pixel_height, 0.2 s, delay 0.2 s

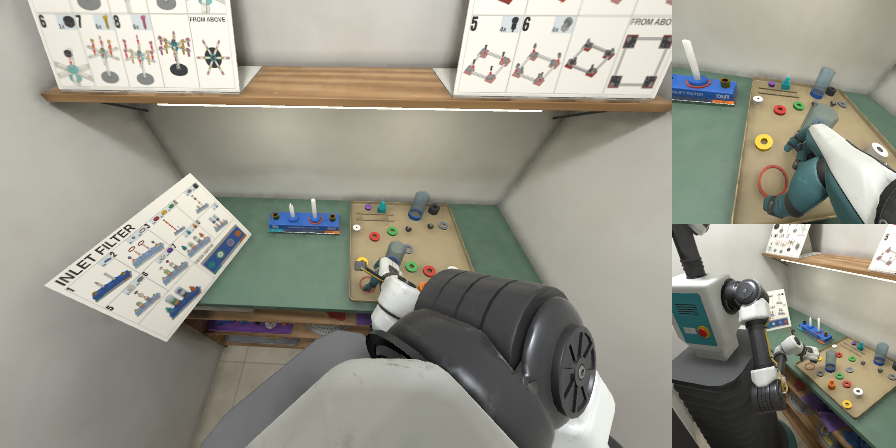R 111 652 328, -33 93 18, 47 0 88, 47, tips 15 4 125, 15 89 125, 6 43 74, -10 40 66, -21 39 60. Base. Head -38 50. Camera 720, 0 77 64, 100 0 0

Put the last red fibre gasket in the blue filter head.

R369281029500500500499t500499500i500500500m500500500r500501500l500500500 B500500500
